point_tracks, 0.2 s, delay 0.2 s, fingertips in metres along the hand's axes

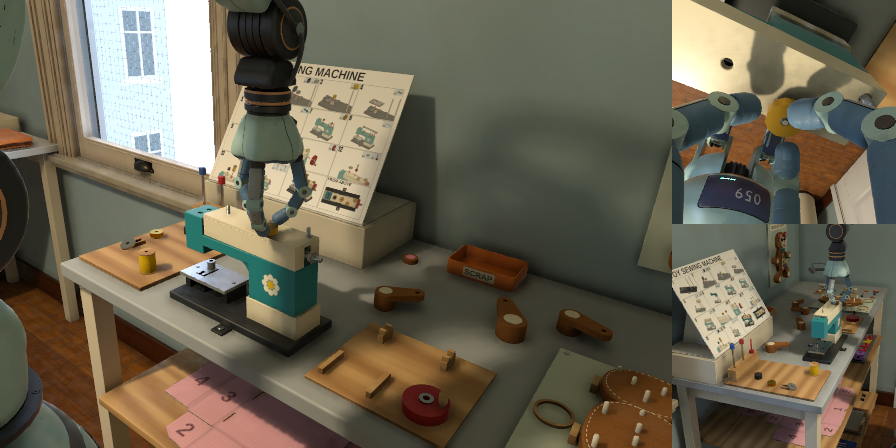R -94 -6 721, -5 93 37, 74 28 -62, 27, tips 0 -25 145, 14 4 141, -20 15 146. Base. Camera 435, 5 -93 -37
0: (267.0, 133.4, 0.677)
1: (256.4, 214.4, 0.735)
2: (278.4, 223.7, 0.707)
3 thumb: (0.000, -0.025, 0.145)
4 index: (0.014, 0.004, 0.141)
5 middle: (-0.020, 0.015, 0.146)
base: (0.000, 0.000, 0.000)

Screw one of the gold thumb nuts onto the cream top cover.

0: (267.6, 125.0, 0.673)
1: (254.6, 206.2, 0.735)
2: (281.5, 217.2, 0.699)
3 thumb: (0.000, -0.026, 0.147)
4 index: (0.023, 0.014, 0.146)
5 middle: (-0.022, 0.013, 0.146)
